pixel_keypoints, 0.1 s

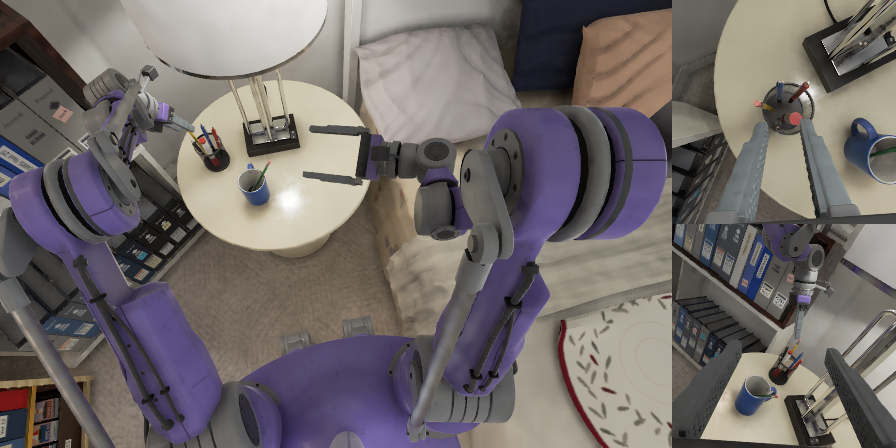R -47 -143 694, -95 -14 28, 15 -99 -1, 80. L -406 -257 924, 17 2 99, 98 11 -17, 30. Camera 975, 0 -36 -93

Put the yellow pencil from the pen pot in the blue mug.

R534400500 L309326505349349505332348504
